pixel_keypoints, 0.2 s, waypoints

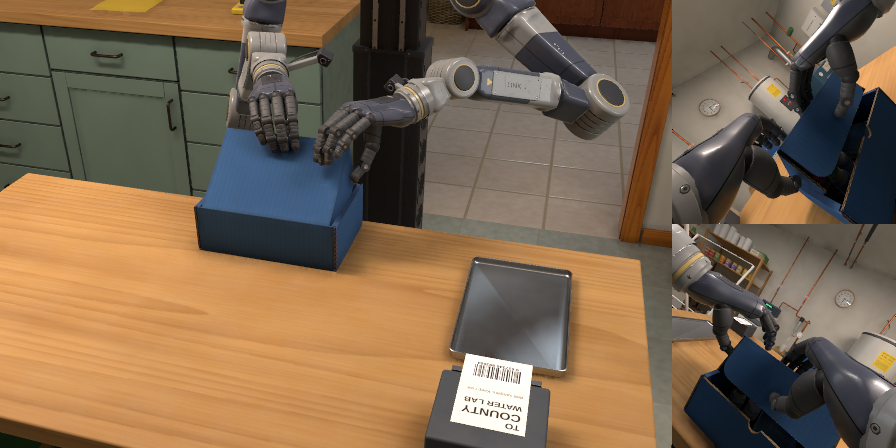R -72 -125 1213, 17 98 -11, 3 -11 -99, 43, tips 15 20 124, 21 78 126, 4 77 125, -13 75 122, -28 77 109. L 5 -93 1162, -45 89 3, 74 35 58, 57, tips 15 -10 124, 21 -82 125, 4 -83 125, -13 -84 122, -27 -86 109. Base. Camera 644, -1 -87 -50

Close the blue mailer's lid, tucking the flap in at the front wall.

R442291505455400494454390509t500505499i500495499m500498500r500497500l500497500 L536306499521425501482394498t500500500i500499500m500500500r500500500l500500500 B500500500
